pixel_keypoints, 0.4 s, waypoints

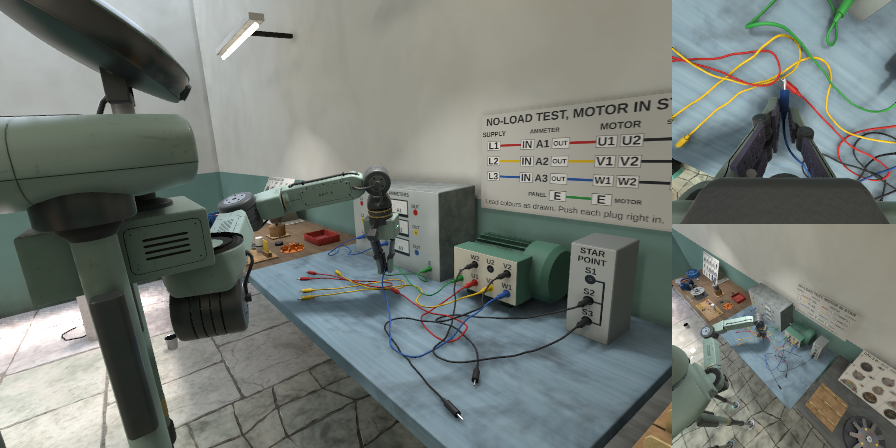R 139 115 976, 15 92 36, 90 3 -45, 11. Base. Camera 437, -8 -97 -23

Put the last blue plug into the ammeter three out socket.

R551480590555535583561537582 B500500500
